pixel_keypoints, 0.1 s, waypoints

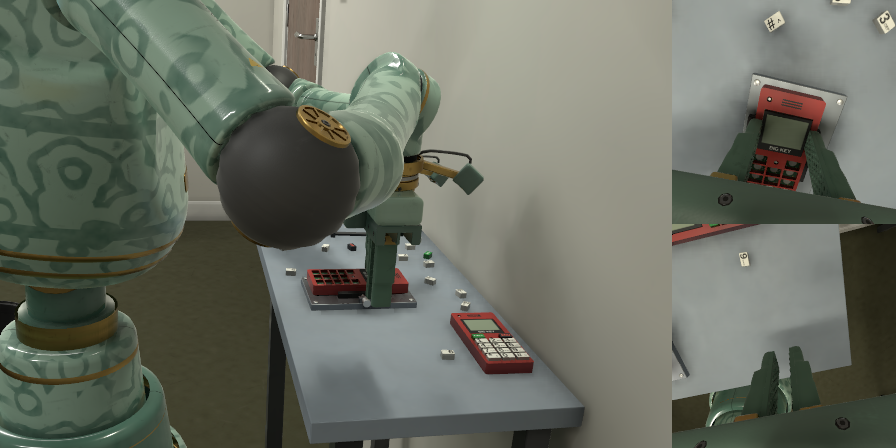R 46 73 803, -6 95 31, 19 31 -93, 12. L 58 62 1037, -6 95 31, 20 32 -93, 43. Base. Camera 1196, 6 -95 -31

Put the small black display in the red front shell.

R551440499538590500545608500 L547442500547580496535551505 B500500500
